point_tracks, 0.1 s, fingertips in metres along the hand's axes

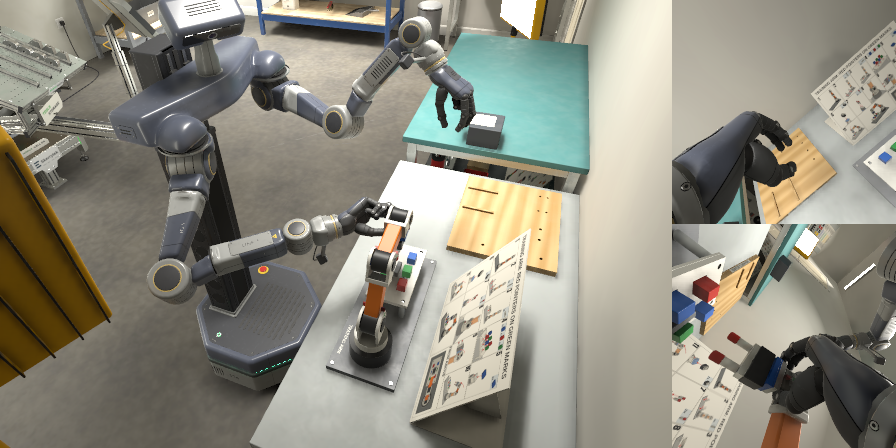R 144 2 1069, 94 20 -29, 34 -70 62, 32, tips 12 24 124, 24 73 125, 6 69 124, -10 43 56, -22 42 51. L 292 -251 1105, 9 81 58, -82 -27 50, 23, tips 15 -28 125, 24 -66 126, 7 -66 126, -10 -40 66, -21 -39 59. Base. Camera 972, -3 -74 -67
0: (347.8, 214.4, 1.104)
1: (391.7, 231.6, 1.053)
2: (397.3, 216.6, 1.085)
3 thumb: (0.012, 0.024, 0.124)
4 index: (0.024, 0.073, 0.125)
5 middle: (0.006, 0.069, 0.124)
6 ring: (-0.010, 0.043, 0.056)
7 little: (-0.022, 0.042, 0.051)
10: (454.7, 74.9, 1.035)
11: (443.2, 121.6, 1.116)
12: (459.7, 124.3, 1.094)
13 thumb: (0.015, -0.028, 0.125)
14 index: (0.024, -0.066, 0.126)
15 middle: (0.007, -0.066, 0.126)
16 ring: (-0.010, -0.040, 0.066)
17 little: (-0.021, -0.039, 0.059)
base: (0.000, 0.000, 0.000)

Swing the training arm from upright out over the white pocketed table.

0: (349.7, 216.1, 1.125)
1: (393.9, 230.2, 1.079)
2: (397.5, 220.7, 1.105)
3 thumb: (0.017, 0.064, 0.107)
4 index: (0.023, 0.058, 0.121)
5 middle: (0.006, 0.056, 0.119)
10: (454.9, 74.8, 1.036)
11: (443.3, 121.5, 1.116)
12: (459.8, 124.3, 1.094)
